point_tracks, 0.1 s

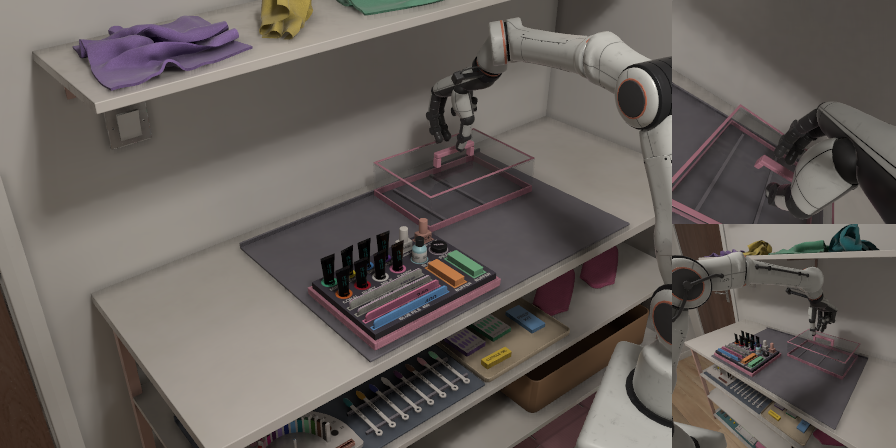R 266 -197 1746, 4 85 52, -53 -42 74, 40, tips 22 36 177, 33 97 178, 9 97 178, -14 58 94, -30 55 84. Base. Camera 931, -5 -85 -52
0: (452.4, 88.3, 1.684)
1: (459.0, 142.0, 1.724)
2: (442.2, 133.2, 1.768)
3: (0.022, 0.036, 0.177)
4: (0.033, 0.097, 0.178)
5: (0.009, 0.097, 0.178)
6: (-0.014, 0.058, 0.094)
7: (-0.030, 0.055, 0.084)
base: (0.000, 0.000, 0.000)

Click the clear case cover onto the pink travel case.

0: (454.3, 82.9, 1.706)
1: (460.4, 136.0, 1.747)
2: (444.0, 127.3, 1.791)
4: (0.034, 0.097, 0.178)
